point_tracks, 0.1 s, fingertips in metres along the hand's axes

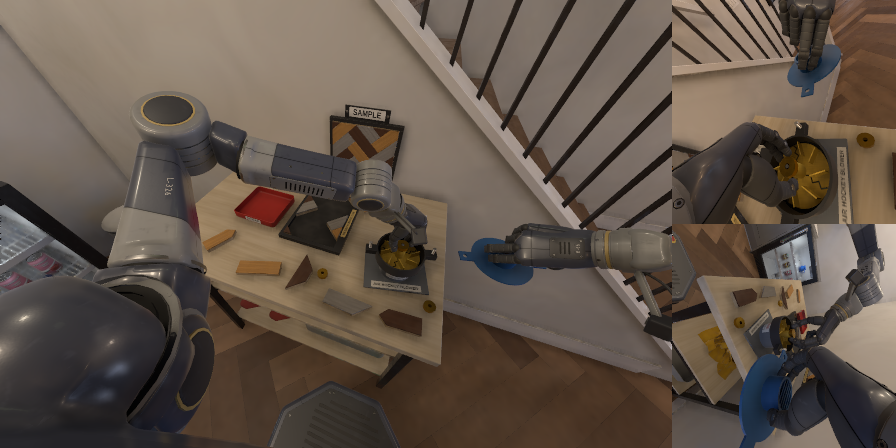R 369 67 482, 8 14 99, -99 -9 9, 45, tips 15 15 124, 24 75 125, 6 75 126, -10 42 56, -22 42 51. L 164 49 553, -1 67 74, -88 34 -32, 31, tips 15 -23 125, 24 -70 125, 6 -70 125, -10 -40 62, -22 -40 56. Base. Head 20 47. Camera 556, 0 -68 -73
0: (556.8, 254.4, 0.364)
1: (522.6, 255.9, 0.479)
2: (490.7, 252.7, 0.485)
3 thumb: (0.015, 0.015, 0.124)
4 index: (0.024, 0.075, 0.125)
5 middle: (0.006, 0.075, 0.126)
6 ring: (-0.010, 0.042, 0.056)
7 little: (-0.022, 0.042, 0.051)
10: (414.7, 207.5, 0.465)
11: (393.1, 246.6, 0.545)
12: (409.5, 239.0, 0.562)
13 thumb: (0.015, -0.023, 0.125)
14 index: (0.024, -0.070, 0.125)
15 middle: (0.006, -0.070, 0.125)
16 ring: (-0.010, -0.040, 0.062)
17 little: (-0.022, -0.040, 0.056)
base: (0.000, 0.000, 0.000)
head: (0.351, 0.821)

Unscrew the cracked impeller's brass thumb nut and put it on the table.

0: (556.8, 254.2, 0.363)
1: (518.9, 255.4, 0.480)
2: (494.2, 253.0, 0.484)
3 thumb: (0.016, 0.039, 0.120)
4 index: (0.023, 0.064, 0.123)
5 middle: (0.006, 0.064, 0.123)
6 ring: (-0.011, 0.042, 0.057)
7 little: (-0.021, 0.041, 0.051)
10: (414.7, 207.1, 0.465)
11: (392.3, 244.1, 0.550)
12: (411.9, 241.1, 0.556)
13 thumb: (0.014, -0.024, 0.125)
16 ring: (-0.010, -0.041, 0.064)
17 little: (-0.021, -0.039, 0.058)
head: (0.350, 0.821)
